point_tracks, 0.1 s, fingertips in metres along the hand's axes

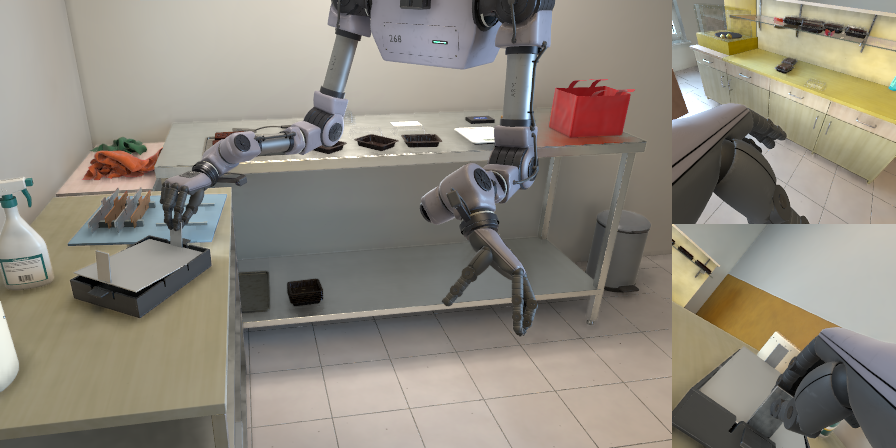R -352 2 1218, -26 95 -16, -31 -24 -92, 0, tips 15 39 123, 21 53 125, 5 53 125, -12 43 55, -28 41 51. L 235 141 874, -40 91 -14, -83 -29 47, 96, tips 15 12 123, 26 -105 124, 5 -106 125, -16 -106 122, -40 -102 103. Base. Camera 595, 0 -91 -42
0: (192.7, 173.3, 1.237)
1: (178.8, 225.1, 1.227)
2: (173.6, 223.0, 1.209)
3 thumb: (0.015, 0.039, 0.123)
4 index: (0.021, 0.053, 0.125)
5 middle: (0.005, 0.053, 0.125)
6 ring: (-0.012, 0.043, 0.055)
7 little: (-0.028, 0.041, 0.051)
10: (509.1, 242.5, 0.891)
11: (448.7, 298.4, 0.902)
12: (518.7, 325.1, 0.847)
13 thumb: (0.015, 0.012, 0.123)
14 index: (0.026, -0.105, 0.124)
15 middle: (0.005, -0.106, 0.125)
16 ring: (-0.016, -0.106, 0.122)
17 little: (-0.040, -0.102, 0.103)
base: (0.000, 0.000, 0.000)

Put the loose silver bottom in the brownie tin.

0: (191.2, 174.5, 1.239)
1: (178.6, 226.5, 1.230)
2: (173.3, 224.5, 1.212)
3 thumb: (0.019, 0.065, 0.111)
4 index: (0.020, 0.037, 0.118)
5 middle: (0.005, 0.039, 0.117)
10: (508.9, 242.5, 0.891)
11: (448.5, 298.4, 0.902)
12: (518.5, 325.1, 0.847)
